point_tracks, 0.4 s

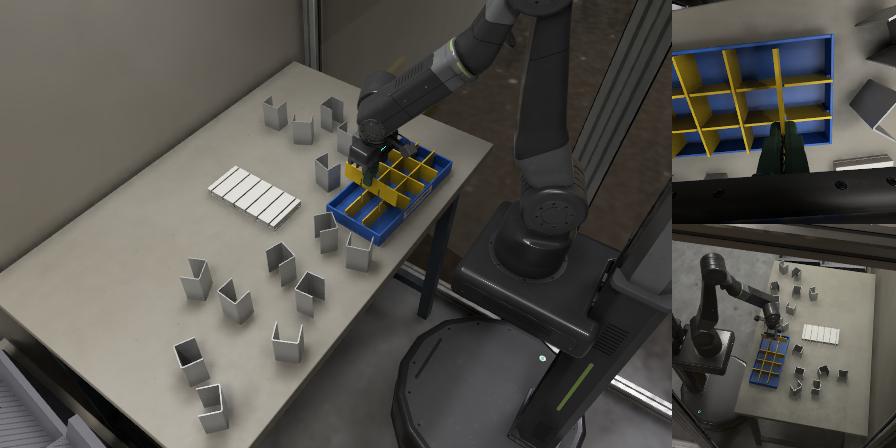R 74 -99 1217, -4 64 77, -63 58 -51, 2. Base. Camera 960, 0 -66 -75
0: (373.6, 136.8, 1.125)
1: (371.4, 175.3, 1.222)
2: (365.5, 180.6, 1.211)
base: (0.000, 0.000, 0.000)

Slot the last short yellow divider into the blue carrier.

0: (374.4, 144.8, 1.140)
1: (371.8, 182.4, 1.237)
2: (366.5, 187.4, 1.227)
